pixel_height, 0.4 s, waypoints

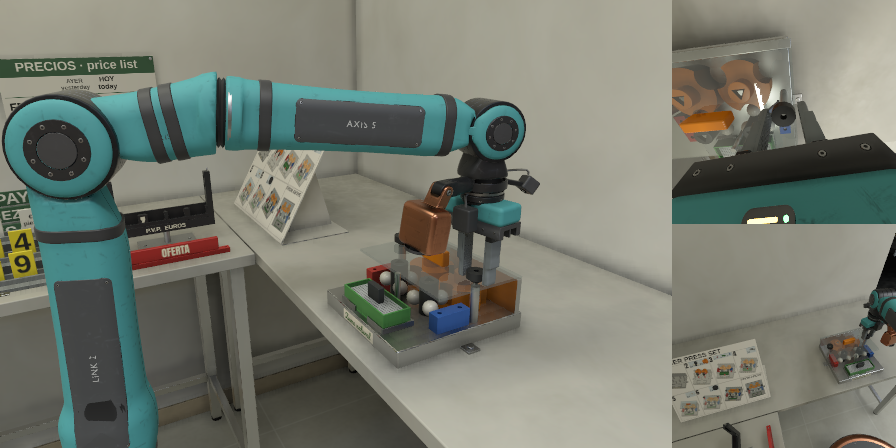R 214 329 723, 0 100 0, 55 0 -83, 38. Camera 446, -1 32 95, 100 3 0

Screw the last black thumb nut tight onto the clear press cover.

R476271117500397500500
